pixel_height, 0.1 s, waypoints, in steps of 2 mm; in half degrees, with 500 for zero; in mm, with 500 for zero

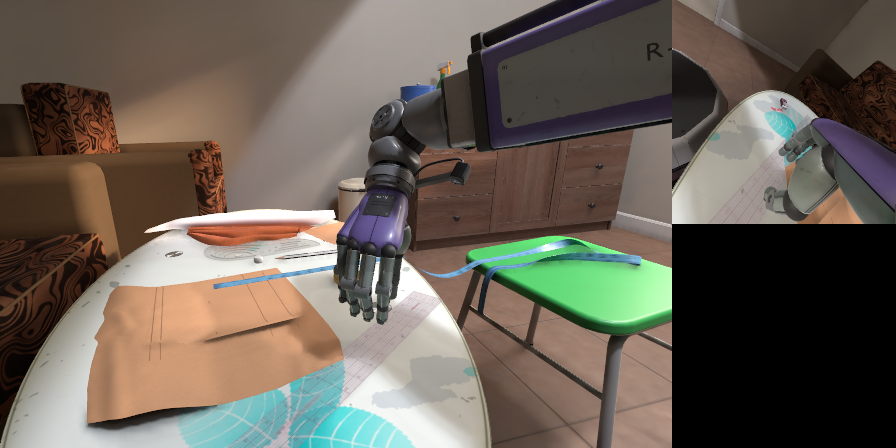R 56 219 402, -1 100 -2, -40 -2 -92, 45, tips 15 17 122, 21 78 123, 4 78 123, -12 79 120, -27 78 107. Camera 733, -1 29 96, 100 2 0

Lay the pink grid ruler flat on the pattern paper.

R383301255500501500501t500500500i500500500m500500500r500500500l500500500
